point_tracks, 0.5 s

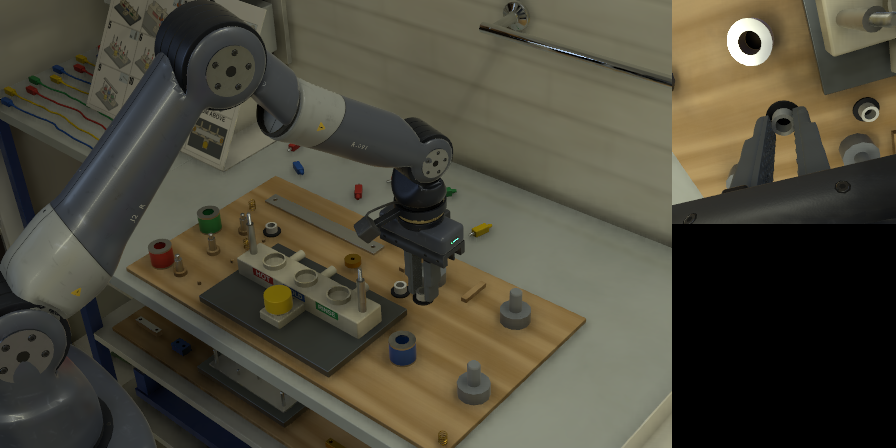R 122 88 1458, 8 81 58, -73 -35 59, 18. Base. Camera 1768, -7 -82 -57
0: (419.7, 216.3, 1.389)
1: (433.1, 291.8, 1.447)
2: (411.8, 281.3, 1.469)
base: (0.000, 0.000, 0.000)

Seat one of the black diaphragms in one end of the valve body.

0: (358.3, 165.9, 1.369)
1: (373.2, 244.1, 1.428)
2: (354.6, 235.2, 1.448)
